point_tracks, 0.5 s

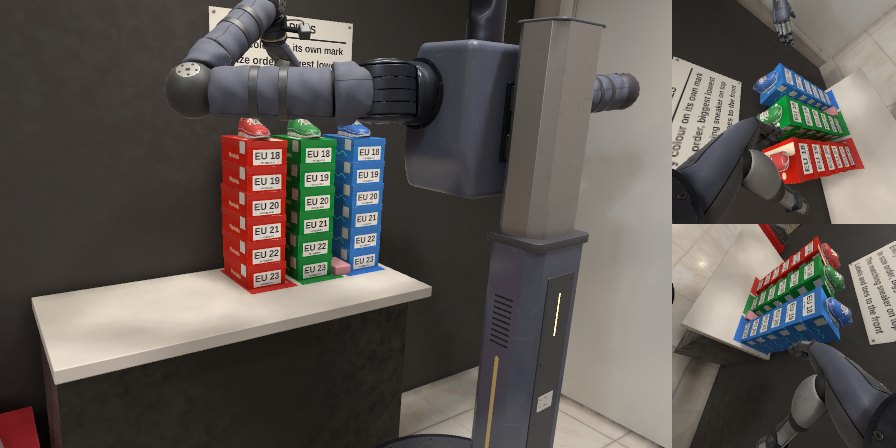R 338 -206 1601, -5 81 58, -98 6 -17, 96, tips 15 -25 116, 21 118 116, 4 120 117, -12 120 113, -28 115 94. L -138 -291 1258, -35 87 34, -56 10 -82, 96, tips 15 10 123, 21 -104 125, 4 -104 125, -13 -105 122, -27 -100 104. Base. Camera 508, 4 -97 -23
0: (456.4, 116.0, 1.531)
1: (467.4, 152.8, 1.611)
2: (430.4, 154.3, 1.591)
3: (0.015, -0.025, 0.116)
4: (0.021, 0.118, 0.116)
5: (0.004, 0.120, 0.117)
6: (-0.012, 0.120, 0.113)
7: (-0.028, 0.115, 0.094)
10: (292.4, 47.5, 1.216)
11: (259.1, 95.8, 1.210)
12: (291.7, 100.3, 1.305)
13: (0.015, 0.010, 0.123)
14: (0.021, -0.104, 0.125)
15: (0.004, -0.104, 0.125)
16: (-0.013, -0.105, 0.122)
17: (-0.027, -0.100, 0.104)
base: (0.000, 0.000, 0.000)

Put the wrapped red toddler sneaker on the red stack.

0: (456.3, 116.6, 1.531)
1: (467.4, 153.4, 1.611)
2: (430.5, 154.9, 1.591)
3: (0.014, -0.025, 0.116)
4: (0.021, 0.118, 0.117)
5: (0.004, 0.119, 0.118)
6: (-0.012, 0.119, 0.114)
7: (-0.028, 0.116, 0.093)
10: (309.5, 42.3, 1.169)
11: (275.7, 91.3, 1.150)
12: (302.8, 98.1, 1.254)
15: (0.004, -0.105, 0.125)
